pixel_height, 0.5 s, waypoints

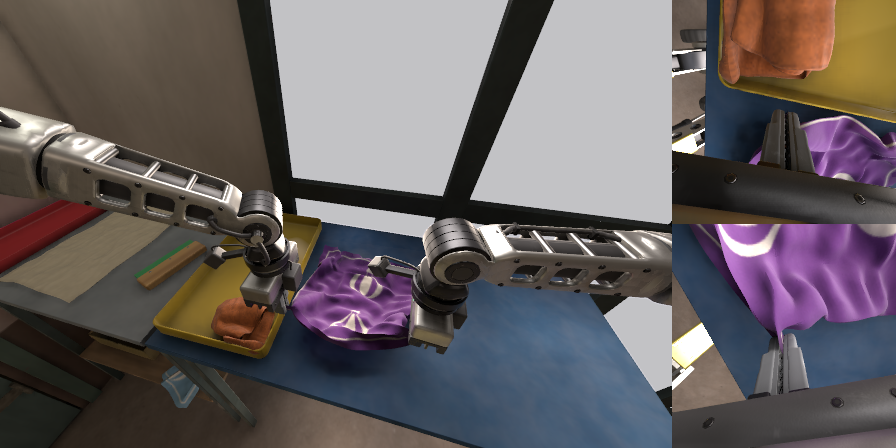R 137 406 193, 0 100 0, 30 0 95, 2. L -104 403 251, 0 100 0, 23 0 97, 2. Base. Head 0 39. Camera 478, 0 63 78, 100 0 0

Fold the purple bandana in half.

R416330080500500500498 L282298083500503500503 B500500500 E500500
